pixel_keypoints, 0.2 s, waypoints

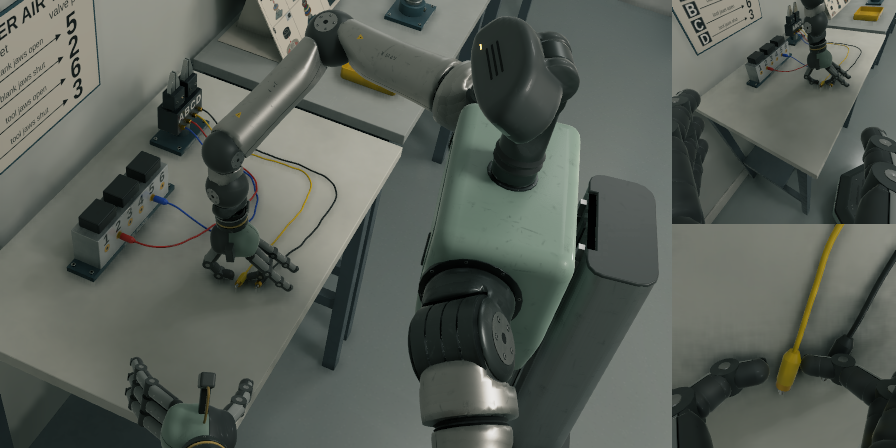R -186 107 1750, 3 75 67, 100 3 -8, 23, tips 0 -20 127, 23 103 129, 0 20 131, -23 96 135. L -192 214 1191, -24 -41 88, 94 11 31, 126, tips 0 76 145, 23 -74 147, 0 -74 147, -23 -74 147. Base. Camera 1333, 12 -70 -70

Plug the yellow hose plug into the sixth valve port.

R398515503397583502414584503t500503502i500499500m500495500r500506494 L364820500407743500299733500 B500500500
